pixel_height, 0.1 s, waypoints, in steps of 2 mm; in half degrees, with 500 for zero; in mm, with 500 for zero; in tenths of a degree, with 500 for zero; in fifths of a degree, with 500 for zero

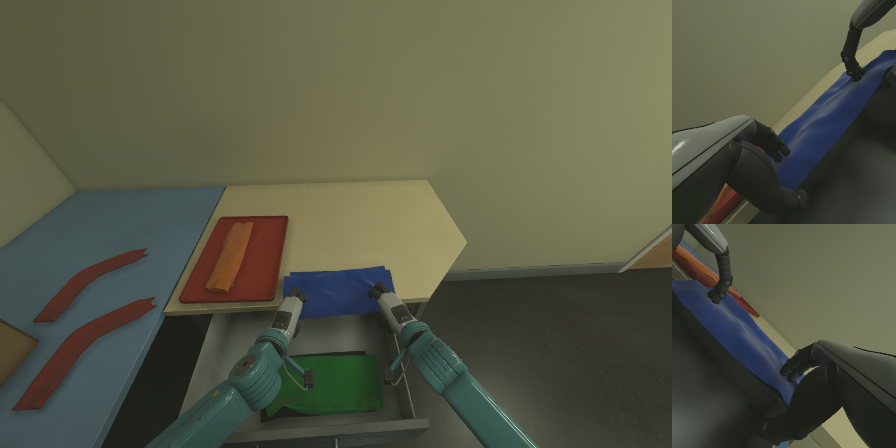R 111 593 336, -16 87 47, -27 -50 82, 66, tips 15 7 124, 21 87 125, 4 88 125. L -94 589 324, 8 87 50, -12 50 -86, 51, tips 15 -14 124, 21 -80 126, 4 -80 125. Base. Head 0 41. Camera 1388, 0 66 75, 100 0 0

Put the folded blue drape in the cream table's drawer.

R377309397499500500499t500500500i499499501m500500500 L299312398500500500499t500500500i500501500m500500500 B500500500 E498500
